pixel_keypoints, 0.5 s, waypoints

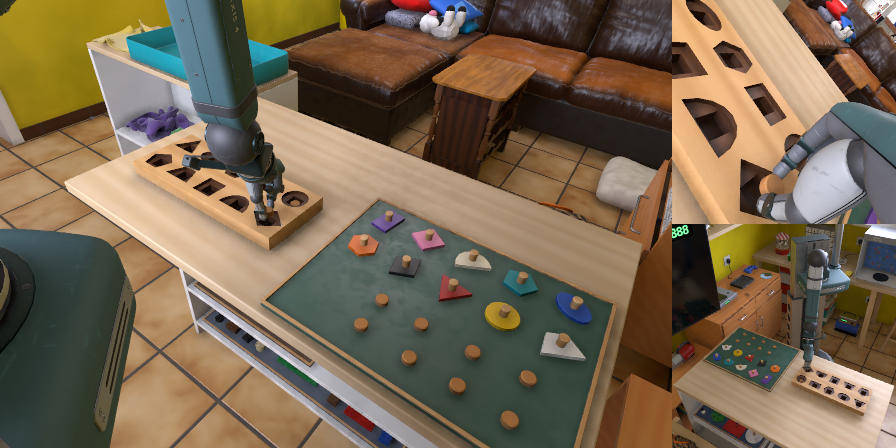R -130 -31 805, -4 77 64, 29 -60 74, 9, tips 15 29 124, 15 62 125, 6 44 72. Base. Camera 559, 5 -77 -64

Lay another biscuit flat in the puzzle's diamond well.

R426392500429480505433471496t500504499i500497499m500500500 B500500500
